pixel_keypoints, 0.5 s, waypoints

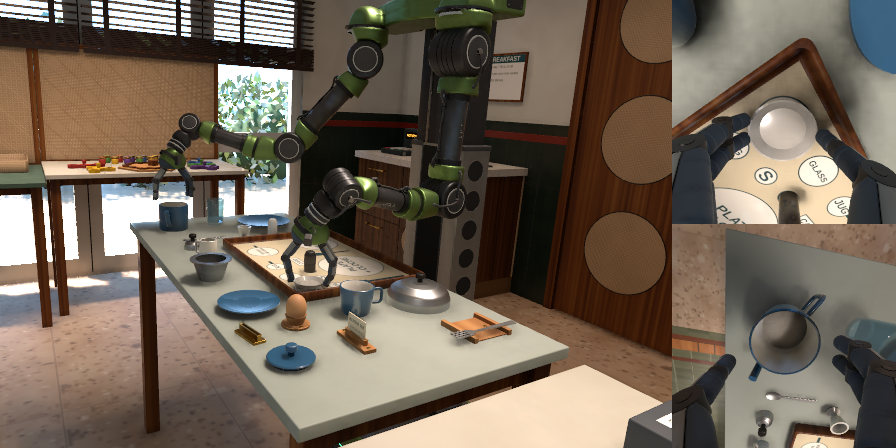R -552 -103 1771, -5 97 22, 69 -13 71, 107, tips 0 -63 146, 12 61 147, -12 61 147. L -66 130 1264, -5 97 23, -99 -7 11, 71, tips 0 44 145, 12 -44 146, -12 -44 146. Base. Camera 448, 5 -97 -23

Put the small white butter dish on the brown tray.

R337401500319456498355451502t500500500i500500500m500500500 L474509501453578501492583501t500503500i500497500m500497500 B500500500
